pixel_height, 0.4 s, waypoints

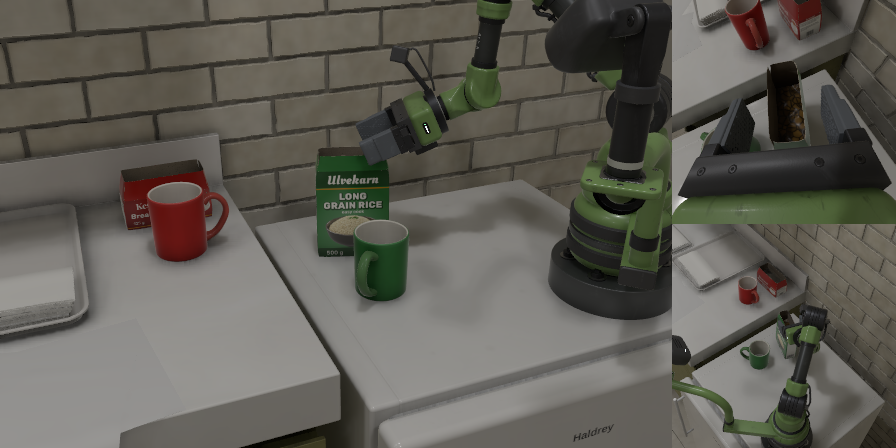R 45 380 1048, -91 41 -3, -4 -1 100, 73. Camera 518, -1 44 90, 100 1 0

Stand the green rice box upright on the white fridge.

R400100200500500500500
